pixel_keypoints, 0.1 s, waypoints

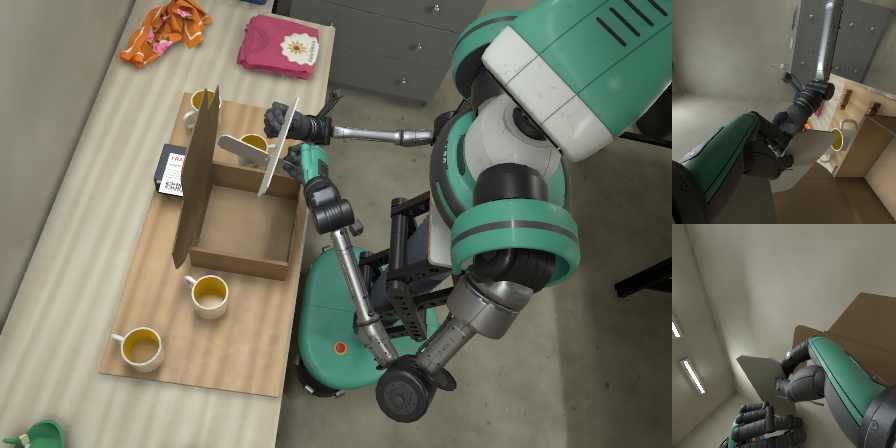R -111 -205 1070, 3 45 -89, -85 -46 -26, 0, tips 17 40 124, 24 54 126, 9 52 125, -10 43 56, -22 42 51. L -97 -128 1090, -72 -14 68, -38 90 -22, 0, tips 15 -39 124, 24 -52 125, 6 -51 125, -10 -43 56, -22 -42 51. Base. Camera 1242, 19 -43 -88

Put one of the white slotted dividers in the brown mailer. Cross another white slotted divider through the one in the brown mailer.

R447332511448360514438351513t502519492i498491497m497488494r500499501l501498502 L494414500452414500455402500t501482493i498509496m499509495r500500500l500500500 B500500500
